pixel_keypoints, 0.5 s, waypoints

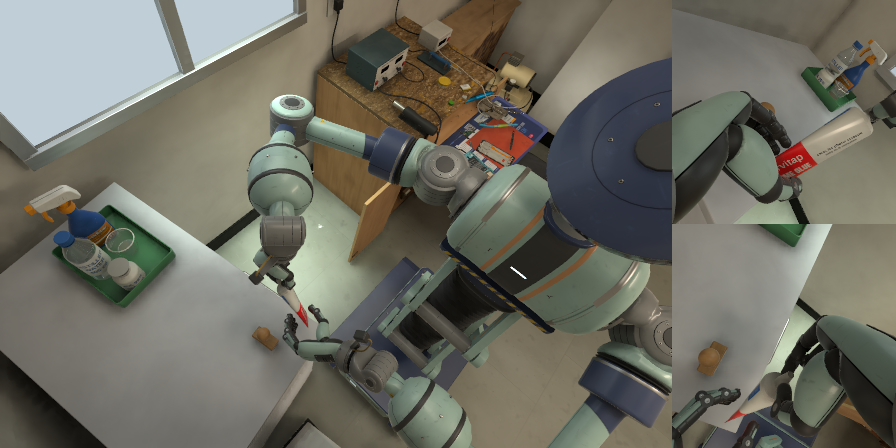R -114 131 780, 30 71 64, -71 -28 65, 1, tips 17 34 106, 19 56 109, 7 44 63, -10 42 56. L -80 211 829, -34 -57 74, 90 -43 8, 36, tips 15 -21 124, 21 -72 126, 4 -72 125, -12 -73 121. Camera 1785, 8 -47 -88

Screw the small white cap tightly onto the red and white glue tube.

R421530500447587503443583497t503515492i503484489m500501500r500501500 L485722464482642468456660468t500500500i500500499m500500499r500500500
